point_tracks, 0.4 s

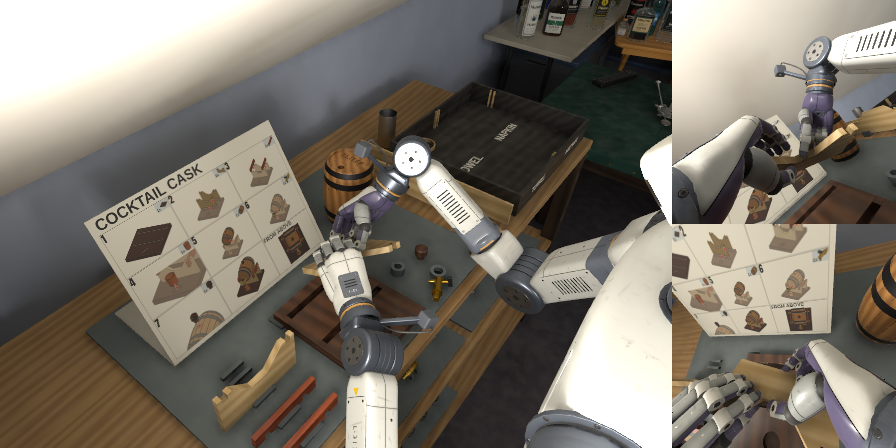R 17 54 1009, -25 95 -17, -61 -1 79, 30, tips 15 15 124, 15 75 125, 6 45 62, -10 42 56, -22 41 51. L 15 70 958, -15 -9 98, 22 97 12, 26, tips 15 -28 124, 21 -69 125, 4 -70 125, -12 -71 122, -27 -73 109. Camera 1653, 0 -75 -66
0: (359.0, 192.3, 1.030)
1: (352.3, 251.9, 0.989)
2: (336.0, 250.4, 1.029)
3: (0.015, 0.015, 0.124)
4: (0.015, 0.075, 0.125)
5: (0.006, 0.045, 0.062)
6: (-0.010, 0.042, 0.056)
7: (-0.022, 0.041, 0.051)
10: (356.0, 273.8, 0.840)
11: (346.1, 273.6, 0.961)
12: (340.5, 249.5, 0.956)
13: (0.015, -0.028, 0.124)
14: (0.021, -0.069, 0.125)
15: (0.004, -0.070, 0.125)
16: (-0.012, -0.071, 0.122)
17: (-0.027, -0.073, 0.109)

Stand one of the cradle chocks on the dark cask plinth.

0: (359.0, 192.2, 1.029)
1: (349.8, 251.5, 0.995)
2: (338.5, 250.5, 1.022)
3: (0.018, 0.045, 0.117)
4: (0.019, 0.047, 0.117)
5: (0.006, 0.044, 0.063)
6: (-0.011, 0.042, 0.056)
7: (-0.021, 0.041, 0.051)
10: (353.2, 271.3, 0.863)
11: (344.2, 272.9, 0.984)
12: (338.0, 246.1, 0.977)
13: (0.015, -0.023, 0.124)
14: (0.021, -0.071, 0.126)
16: (-0.013, -0.071, 0.122)
